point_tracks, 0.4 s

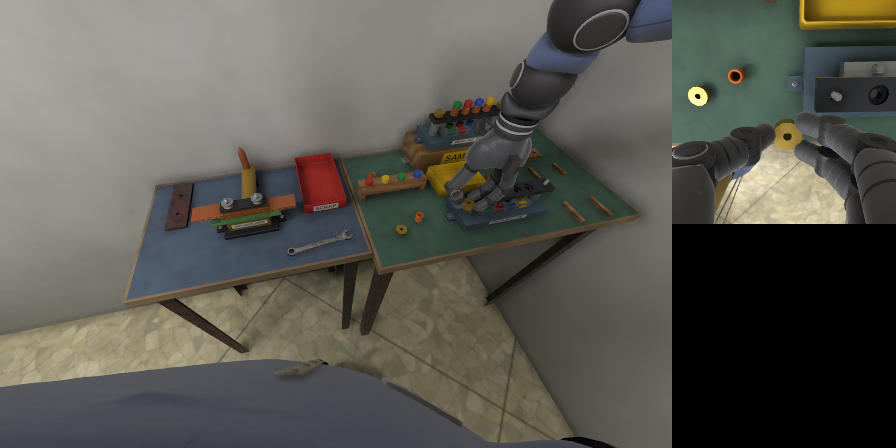R 304 -55 581, 1 60 80, 99 -12 8, 18, tips 0 -20 176, 15 20 178, -15 21 178. Base. Camera 554, 0 -60 -80
0: (493.5, 156.9, 0.485)
1: (459.8, 200.1, 0.579)
2: (475.5, 198.2, 0.582)
3: (0.000, -0.020, 0.176)
4: (0.015, 0.020, 0.178)
5: (-0.015, 0.021, 0.178)
base: (0.000, 0.000, 0.000)

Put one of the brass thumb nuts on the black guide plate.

0: (509.3, 138.3, 0.496)
1: (478.6, 184.8, 0.588)
2: (484.8, 180.8, 0.596)
3: (0.000, -0.014, 0.174)
4: (0.015, 0.014, 0.176)
5: (-0.015, 0.016, 0.177)
